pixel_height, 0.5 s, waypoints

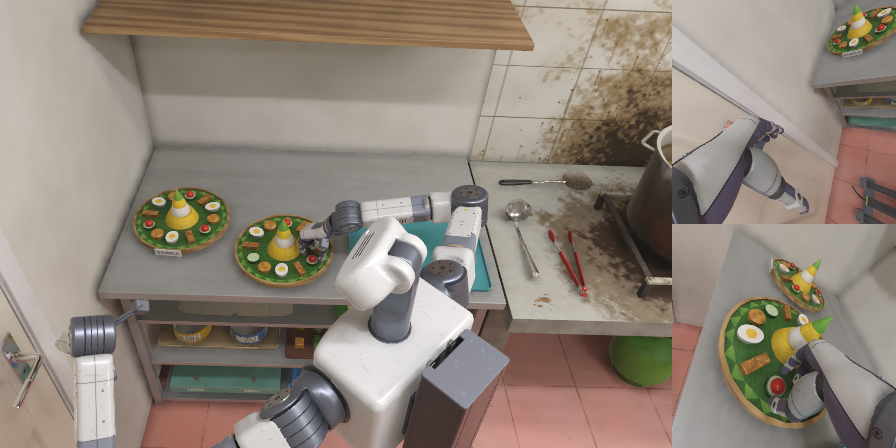R -21 1223 1168, 0 100 0, -87 0 49, 23, tips 15 20 125, 15 72 126, 7 44 70, -10 41 63, -22 39 57. L -451 1023 669, 0 100 0, 72 0 -70, 96, tips 15 12 123, 21 -106 124, 4 -106 125, -13 -107 122, -28 -104 102. Base. Camera 1268, 3 68 73, 100 -4 0

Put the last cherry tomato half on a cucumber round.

R314250064500501499499t500501500i500500500m500500504r500500503l501500503 L096356245 B500500500
